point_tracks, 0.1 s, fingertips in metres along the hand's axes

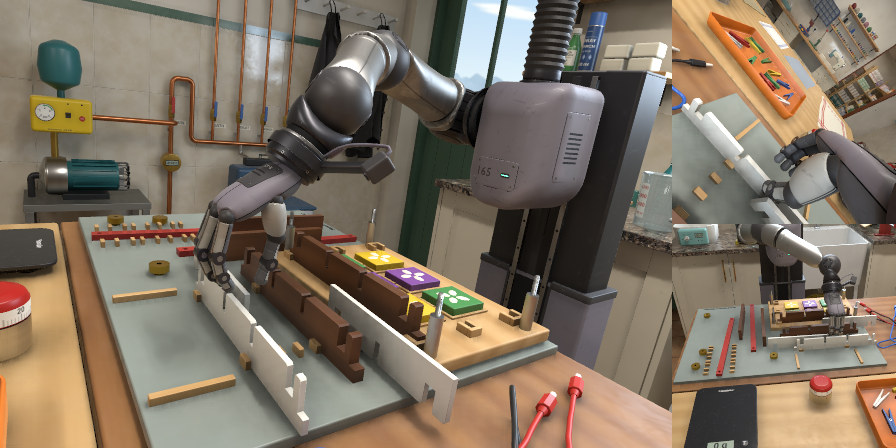R -91 52 448, -11 96 26, -84 5 -54, 23, tips 12 22 105, 18 57 105, 4 58 105, -10 58 102. Base. Camera 261, 12 -96 -25
0: (250.3, 154.5, 0.417)
1: (263.5, 272.8, 0.460)
2: (222.0, 277.9, 0.437)
3 thumb: (0.012, 0.022, 0.105)
4 index: (0.018, 0.057, 0.105)
5 middle: (0.004, 0.058, 0.105)
6 ring: (-0.010, 0.058, 0.102)
base: (0.000, 0.000, 0.000)

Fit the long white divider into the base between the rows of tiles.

0: (248.0, 168.7, 0.418)
1: (260.6, 285.7, 0.461)
2: (218.6, 291.1, 0.437)
3 thumb: (0.013, 0.021, 0.105)
4 index: (0.018, 0.058, 0.105)
